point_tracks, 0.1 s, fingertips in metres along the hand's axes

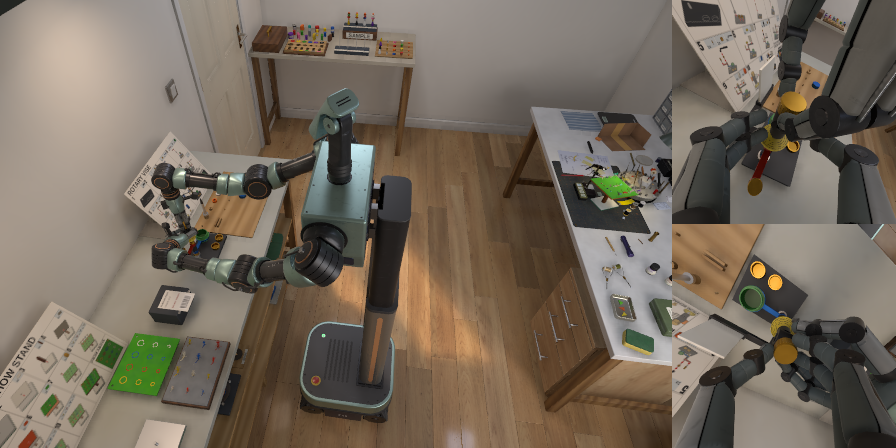R -580 -1 1545, 1 69 73, 48 63 -61, 19, tips 0 -19 146, 12 17 147, -12 18 147. L -578 31 1555, -3 -32 95, 95 -30 -7, 36, tips 0 27 146, 12 -26 147, -12 -26 146. Base. Camera 1384, 0 -66 -75
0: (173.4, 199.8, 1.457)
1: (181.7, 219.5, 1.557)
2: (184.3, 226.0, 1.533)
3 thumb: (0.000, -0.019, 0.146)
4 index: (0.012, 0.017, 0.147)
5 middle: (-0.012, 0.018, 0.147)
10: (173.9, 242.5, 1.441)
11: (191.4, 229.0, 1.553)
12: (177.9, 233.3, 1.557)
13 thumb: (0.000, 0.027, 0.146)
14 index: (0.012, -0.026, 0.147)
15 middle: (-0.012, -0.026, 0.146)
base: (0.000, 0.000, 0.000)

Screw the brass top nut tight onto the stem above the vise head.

0: (173.9, 200.0, 1.457)
1: (183.4, 220.6, 1.552)
2: (183.2, 224.8, 1.538)
3 thumb: (0.000, -0.003, 0.139)
4 index: (0.012, 0.005, 0.142)
5 middle: (-0.012, 0.005, 0.142)
10: (174.8, 241.5, 1.450)
11: (192.1, 228.1, 1.562)
12: (178.7, 232.4, 1.566)
14 index: (0.012, -0.027, 0.147)
15 middle: (-0.012, -0.026, 0.147)
